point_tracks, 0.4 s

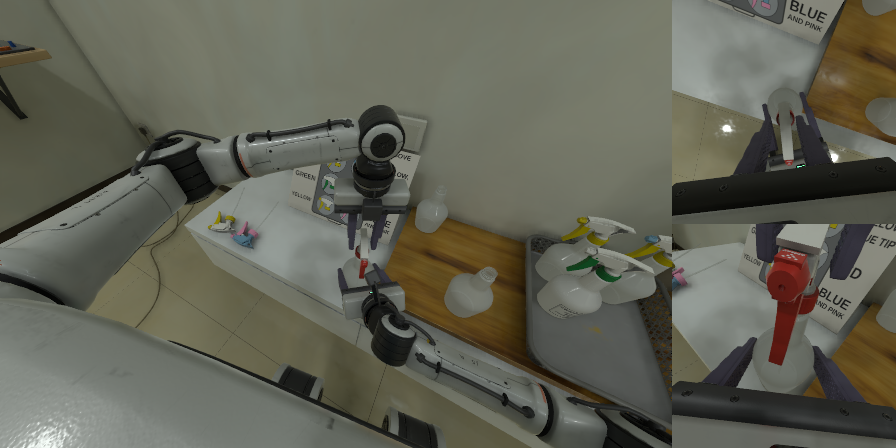R 61 131 622, -13 -24 96, 99 -12 10, 88. L 61 43 513, -1 66 75, 100 1 0, 39. Base. Camera 996, 0 -67 -74
0: (368.9, 293.6, 0.507)
1: (337.9, 273.1, 0.617)
2: (375.9, 267.6, 0.628)
10: (367.6, 203.7, 0.424)
11: (374.4, 242.0, 0.513)
12: (348.6, 241.8, 0.513)
base: (0.000, 0.000, 0.000)

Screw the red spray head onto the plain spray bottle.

0: (368.9, 293.6, 0.507)
1: (338.9, 272.9, 0.617)
2: (374.9, 267.7, 0.628)
10: (368.5, 202.1, 0.423)
11: (367.2, 240.8, 0.513)
12: (358.4, 240.5, 0.513)
